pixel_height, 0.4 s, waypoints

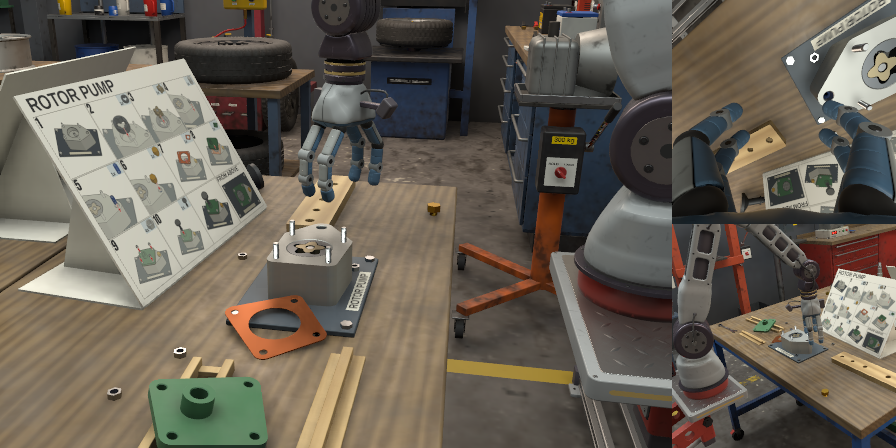R 11 291 978, -1 100 0, -64 -1 -76, 89, tips 18 -54 147, 18 51 147, -18 51 147, -18 -52 147. Base. Camera 405, 0 34 94, 100 -1 0

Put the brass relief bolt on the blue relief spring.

R358182102500500500471t500512497i500482485m500481484r500517486
